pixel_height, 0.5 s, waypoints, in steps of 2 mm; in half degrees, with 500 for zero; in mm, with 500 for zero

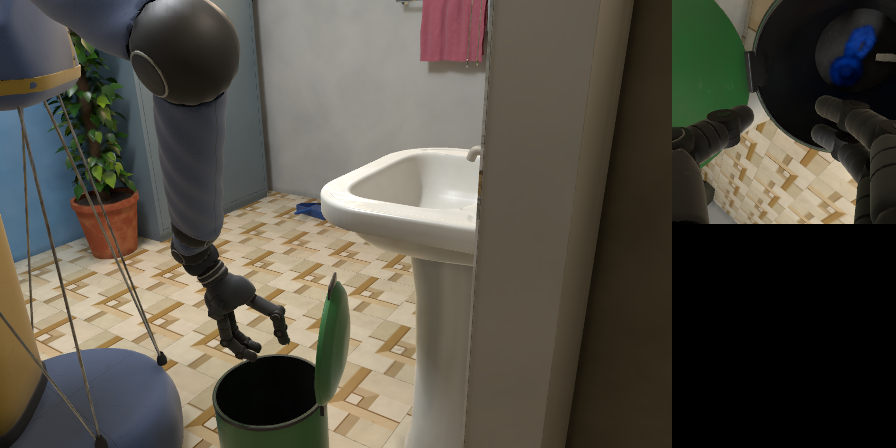R -170 632 954, 50 87 -1, -85 49 21, 58, tips 0 -41 176, 15 39 178, -15 39 178. Camera 1084, -1 36 93, 100 3 0

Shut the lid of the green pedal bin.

R276315276533502494499t500500501i500500499m500499500
